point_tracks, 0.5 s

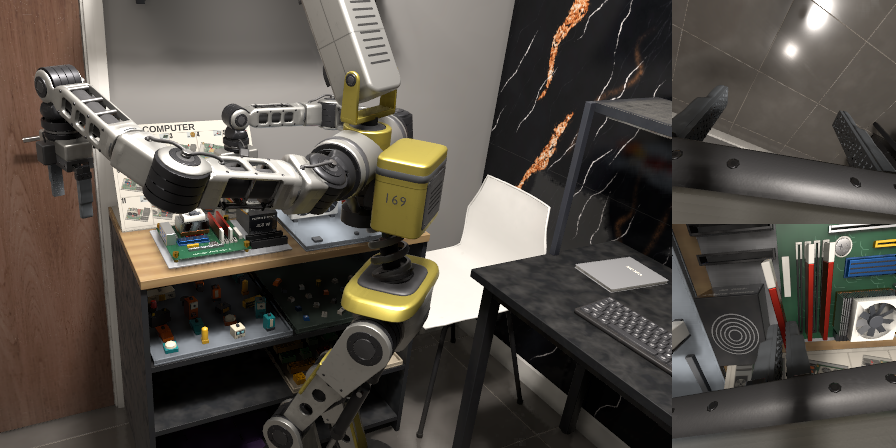R -276 -91 1740, -7 91 41, -81 19 -55, 6. L -477 -44 1137, -7 91 41, 69 35 -64, 110. Base. Camera 798, 7 -91 -41
0: (235.0, 148.4, 1.691)
1: (239.3, 189.2, 1.747)
2: (230.7, 190.7, 1.733)
10: (63.7, 134.6, 1.087)
11: (86.4, 210.8, 1.096)
12: (55.9, 187.6, 1.178)
base: (0.000, 0.000, 0.000)

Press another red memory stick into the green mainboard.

0: (218.8, 168.5, 1.683)
1: (223.8, 209.1, 1.738)
2: (214.4, 210.3, 1.727)
10: (63.6, 134.7, 1.087)
11: (86.3, 210.9, 1.096)
12: (55.9, 187.7, 1.178)
